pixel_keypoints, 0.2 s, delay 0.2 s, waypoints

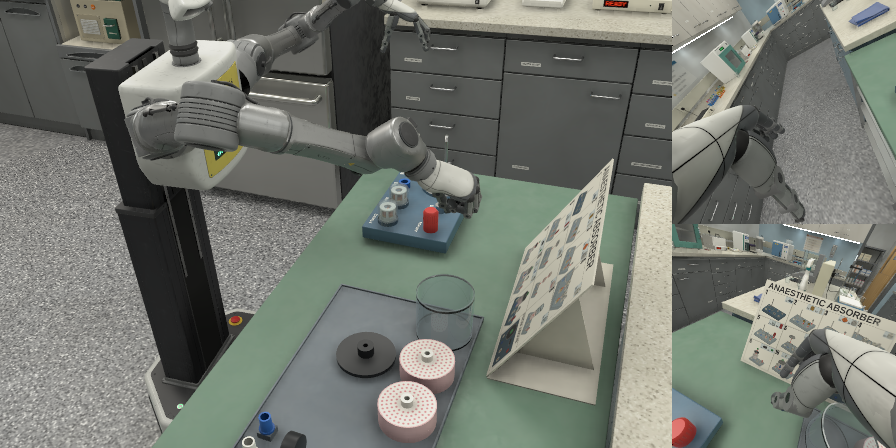R 249 -31 1356, 18 57 80, 94 13 -30, 14, tips 15 29 134, 16 72 136, 7 47 80, -11 44 71. L 198 -512 1938, 6 83 56, -100 8 -1, 104, tips 9 10 133, 25 -112 135, 7 -113 135, -11 -113 131. Base. Camera 954, -7 -82 -56

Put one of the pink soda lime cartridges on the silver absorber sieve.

R609499377598555386620559385t500500500i499499500m500500500r500500500 L566174500545238500588233500 B500501500
